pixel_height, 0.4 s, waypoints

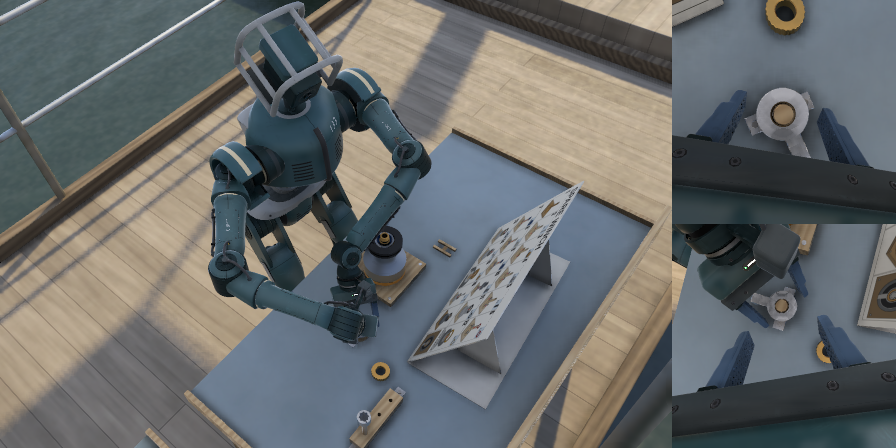R -33 1299 736, 9 87 49, 98 1 -20, 70. L -29 1413 791, 12 87 -48, -97 0 -26, 78. Base. Camera 1458, -5 78 63, 100 7 0

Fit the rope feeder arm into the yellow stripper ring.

R356322158500500500500 L359325045500500500469 B500500500
